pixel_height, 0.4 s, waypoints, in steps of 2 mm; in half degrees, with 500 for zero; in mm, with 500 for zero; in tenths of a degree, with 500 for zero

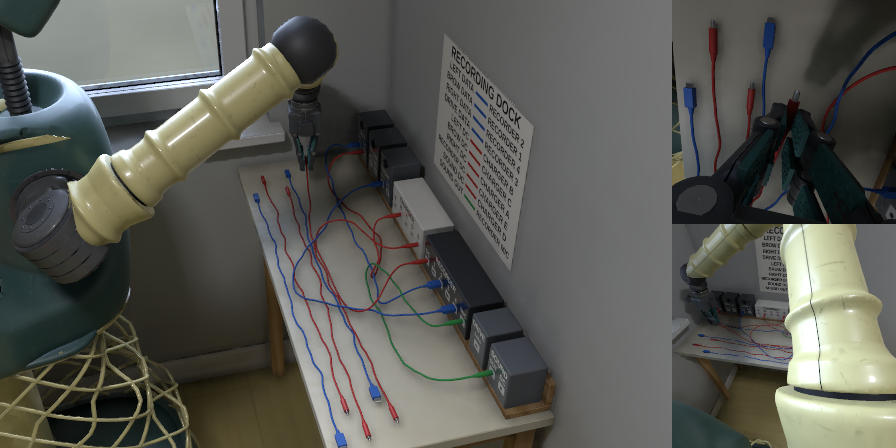R -75 1048 1724, 0 100 1, 99 0 11, 8. Base. Camera 1904, 0 59 81, 100 0 0

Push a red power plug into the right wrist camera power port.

R314152442500534501497 B500500500
